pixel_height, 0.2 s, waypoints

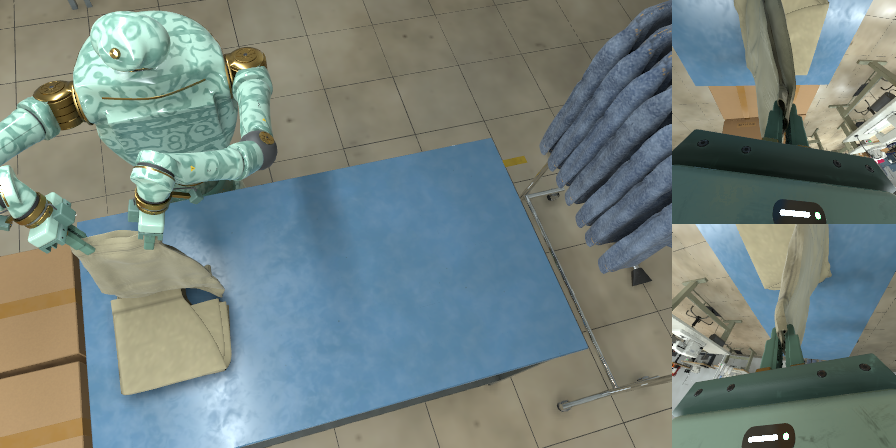R -466 1043 419, 47 87 -17, -21 29 93, 6. L -344 1056 438, -25 92 -30, 17 -26 -95, 6. Base. Camera 1497, 5 91 42, 100 -6 0

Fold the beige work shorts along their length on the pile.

R088253446496499498500 L149248434496499498501
